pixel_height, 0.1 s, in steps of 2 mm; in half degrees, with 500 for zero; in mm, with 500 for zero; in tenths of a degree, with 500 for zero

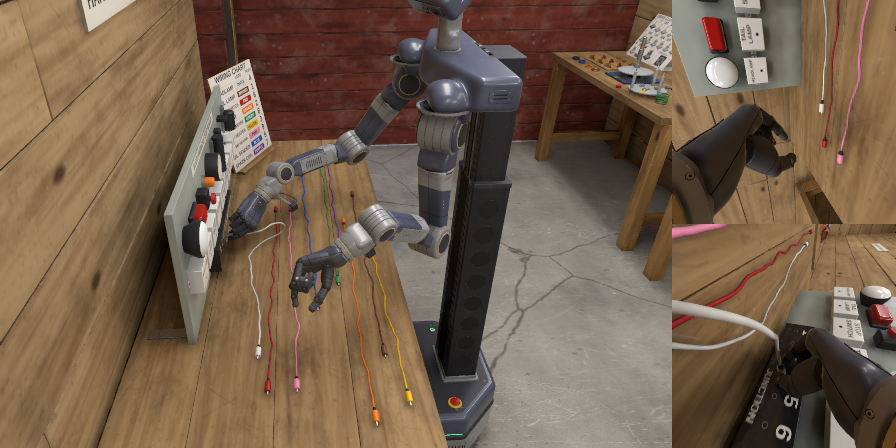R -310 861 1349, -77 64 -6, 7 0 -100, 1, tips 16 35 124, 16 57 125, 7 45 63, -10 43 56, -22 41 51. L -70 761 913, -28 65 -71, 93 0 -37, 13, tips 15 -27 124, 15 -66 125, 6 -44 74, -10 -40 66, -21 -39 60. Base. Camera 1733, 0 52 85, 100 0 0

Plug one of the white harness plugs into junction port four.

R230234436500501500499t501499500i500502500m500500500r500499500l501499500 L303303486500500500499t500500500i499500500m500500501r500500500l500500500 B500500500
